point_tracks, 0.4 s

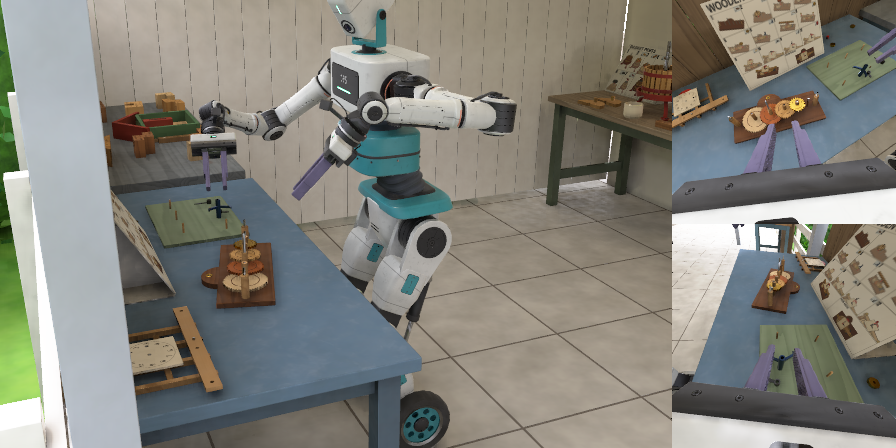R -336 -109 2181, 13 86 -50, -99 7 -14, 34. L -86 -78 1812, -65 70 30, 3 -36 93, 30. Base. Camera 784, -1 -93 -36
0: (213.3, 149.5, 2.241)
1: (225.2, 183.6, 2.185)
2: (205.8, 184.8, 2.177)
10: (331.5, 152.3, 1.777)
11: (299.0, 186.4, 1.836)
12: (297.4, 193.3, 1.789)
base: (0.000, 0.000, 0.000)

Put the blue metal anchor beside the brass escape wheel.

0: (213.9, 159.6, 2.242)
1: (225.9, 193.9, 2.187)
2: (206.5, 195.2, 2.179)
10: (331.4, 152.3, 1.777)
11: (299.0, 186.4, 1.836)
12: (297.3, 193.3, 1.789)
